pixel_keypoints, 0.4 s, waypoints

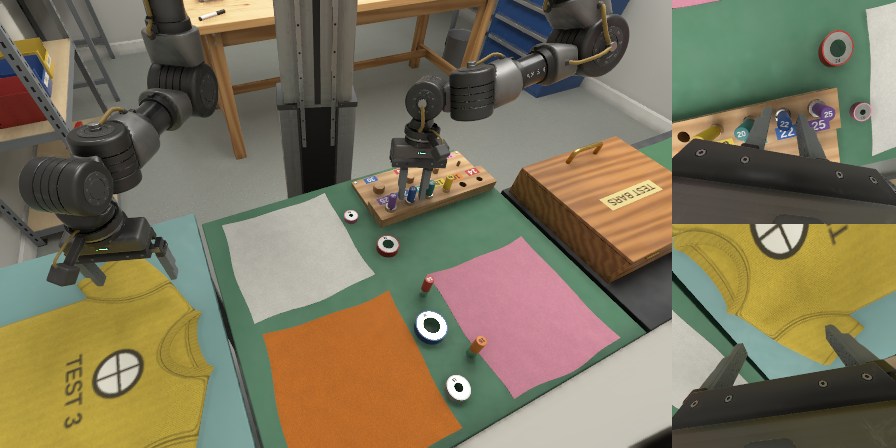R -343 87 606, -2 65 76, -99 8 -10, 110. L 168 -68 786, -2 82 57, -100 -2 -2, 34. Base. Camera 1406, 2 -65 -76

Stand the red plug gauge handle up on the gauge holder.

R267508500 L586360460564441463589442463 B500500500
